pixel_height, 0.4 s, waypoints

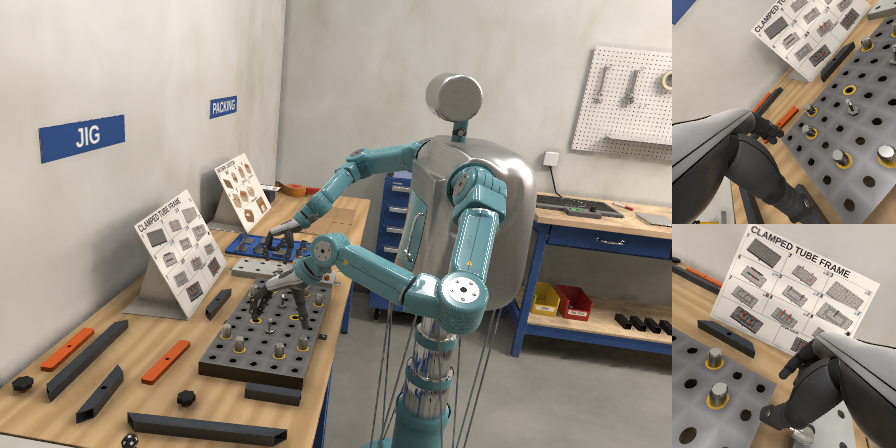R -135 620 1517, -9 94 -32, -99 -5 14, 28, tips 15 16 125, 15 73 125, 6 44 74. L -71 565 1029, 0 100 0, 96 0 -29, 96, tips 15 12 123, 21 -106 124, 4 -106 125. Base. Camera 733, 3 30 95, 100 -10 0

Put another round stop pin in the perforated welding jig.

R277255104481501506495t500505500i500498500m500500500 L280317168500500500500 B500500500
